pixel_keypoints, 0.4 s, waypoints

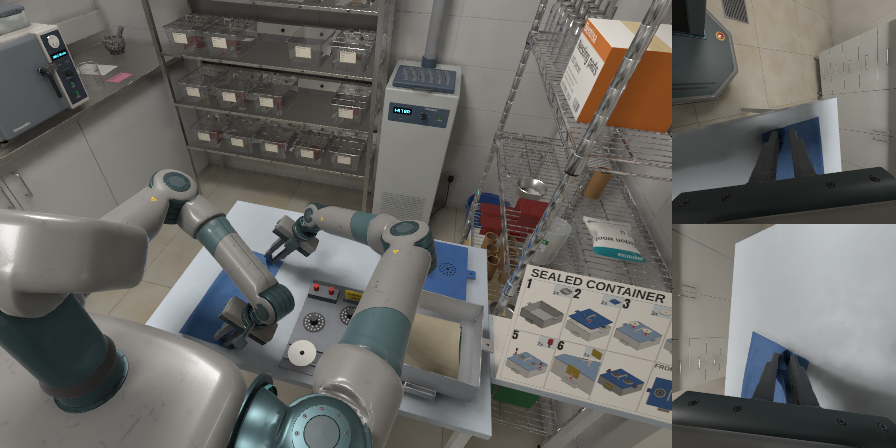R -202 102 1195, -61 47 64, 75 60 28, 20. L -292 295 982, -61 47 64, -75 -60 -28, 20. Base. Camera 912, 2 -74 -68

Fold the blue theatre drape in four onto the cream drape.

R458518494 L410645491383660492396672492 B500500500
